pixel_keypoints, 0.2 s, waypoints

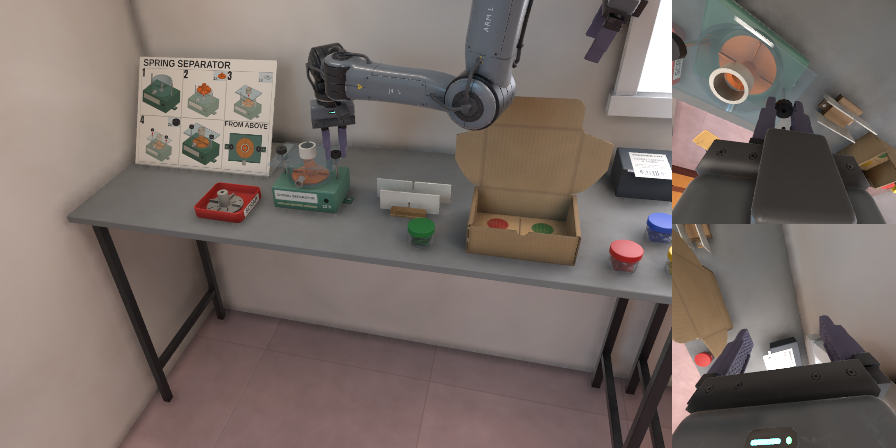R 537 -375 1104, -15 63 76, 33 -69 64, 94. L -1 -167 1228, 7 82 57, 99 -12 4, 25. Base. Camera 697, -7 -82 -57

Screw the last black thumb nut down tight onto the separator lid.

R788148500755249500756211500 L494317500506390498491390502 B500500500
